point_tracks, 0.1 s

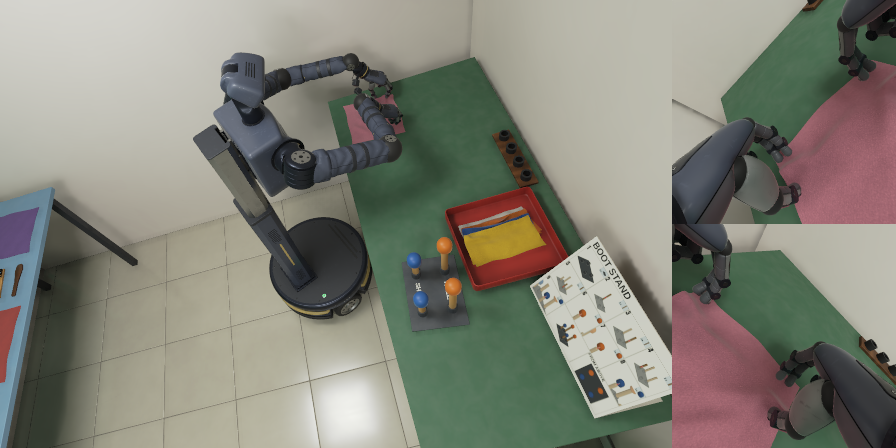R 236 -438 1930, 21 50 84, 90 -42 2, 34, tips 14 22 124, 24 72 125, 6 71 125, -10 40 66, -21 39 60. L 205 -588 2026, 21 50 84, -98 8 20, 34, tips 15 -22 124, 24 -72 125, 6 -71 125, -9 -40 66, -21 -39 59. Base. Camera 1489, -21 -50 -84
0: (386.0, 102.3, 1.829)
1: (383.5, 125.0, 1.929)
2: (394.8, 119.8, 1.930)
3: (0.014, 0.022, 0.124)
4: (0.024, 0.072, 0.125)
5: (0.006, 0.071, 0.125)
6: (-0.010, 0.040, 0.066)
7: (-0.021, 0.039, 0.060)
10: (376.4, 73.8, 1.925)
11: (374.0, 95.1, 2.031)
12: (385.9, 93.5, 2.020)
13: (0.015, -0.022, 0.124)
14: (0.024, -0.072, 0.125)
15: (0.006, -0.071, 0.125)
16: (-0.009, -0.040, 0.066)
17: (-0.021, -0.039, 0.059)
base: (0.000, 0.000, 0.000)

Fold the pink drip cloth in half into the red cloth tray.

0: (382.5, 103.3, 1.829)
1: (380.1, 126.0, 1.929)
2: (391.5, 120.7, 1.930)
3: (0.015, 0.022, 0.124)
4: (0.023, 0.072, 0.125)
10: (373.1, 74.8, 1.925)
11: (370.7, 96.0, 2.032)
12: (382.8, 94.4, 2.021)
13: (0.015, -0.021, 0.124)
14: (0.023, -0.072, 0.125)
base: (0.000, 0.000, -0.001)
